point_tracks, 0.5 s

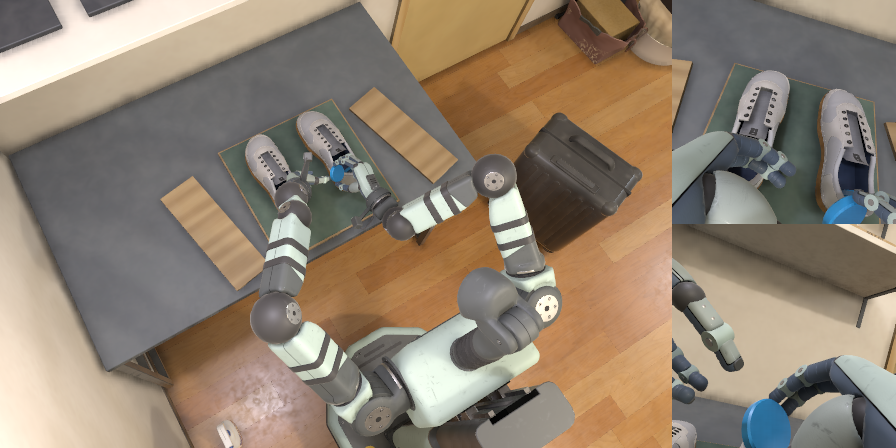R 8 -127 1433, -72 -17 67, 0 -97 -24, 38, tips 13 12 104, 21 62 106, 5 63 105, -9 36 47. L -46 -112 1398, 68 -18 71, 73 16 -66, 44, tips 13 -11 105, 20 -68 105, 5 -68 105, -8 -34 55. Base. Camera 2260, 6 -35 -94
0: (375.3, 177.5, 1.353)
1: (338.1, 183.5, 1.440)
2: (338.2, 160.4, 1.426)
3: (0.013, 0.012, 0.104)
4: (0.021, 0.062, 0.106)
5: (0.005, 0.063, 0.105)
6: (-0.009, 0.036, 0.047)
10: (279.2, 183.0, 1.313)
11: (325.8, 178.1, 1.377)
12: (306.9, 175.3, 1.420)
13: (0.013, -0.011, 0.105)
14: (0.020, -0.068, 0.105)
15: (0.005, -0.068, 0.105)
16: (-0.008, -0.034, 0.055)
base: (0.000, 0.000, 0.000)

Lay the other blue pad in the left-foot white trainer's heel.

0: (375.2, 177.6, 1.353)
1: (338.1, 180.6, 1.439)
2: (338.2, 163.5, 1.429)
3: (0.014, 0.024, 0.103)
4: (0.020, 0.056, 0.105)
5: (0.005, 0.057, 0.104)
10: (288.1, 181.1, 1.326)
11: (332.3, 176.1, 1.394)
12: (316.4, 173.8, 1.429)
13: (0.013, -0.016, 0.105)
14: (0.020, -0.063, 0.105)
15: (0.005, -0.063, 0.105)
16: (-0.009, -0.033, 0.055)
